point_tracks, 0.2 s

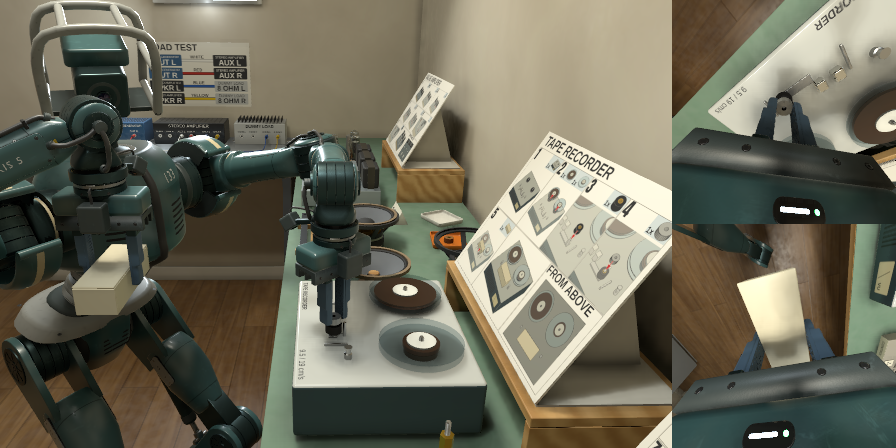R -304 69 740, -1 93 35, 100 0 3, 51. L -4 137 835, -1 94 35, 75 -23 62, 20. Base. Camera 561, 1 -93 -35
0: (100.4, 189.8, 0.698)
1: (86.8, 273.6, 0.739)
2: (139.4, 273.5, 0.741)
10: (333.4, 240.1, 0.793)
11: (342.3, 307.5, 0.848)
12: (322.7, 316.1, 0.823)
base: (0.000, 0.000, 0.000)

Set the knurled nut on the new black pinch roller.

0: (100.5, 189.7, 0.697)
1: (90.5, 273.6, 0.739)
2: (135.8, 273.4, 0.741)
10: (333.4, 241.4, 0.794)
11: (338.0, 311.2, 0.841)
12: (327.1, 314.6, 0.831)
